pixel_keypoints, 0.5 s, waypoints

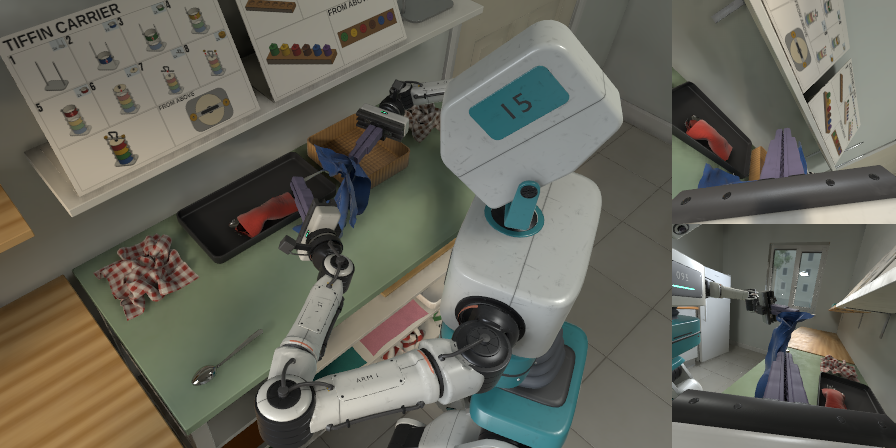R 47 -163 1427, -51 69 -52, -86 -38 34, 2. L -82 -85 1256, -31 -69 65, 33 -72 -61, 2. Base. Camera 1942, 0 -67 -74

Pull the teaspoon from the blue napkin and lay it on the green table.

R544352510524398513519394511 L472499493455437492453444489 B500500500
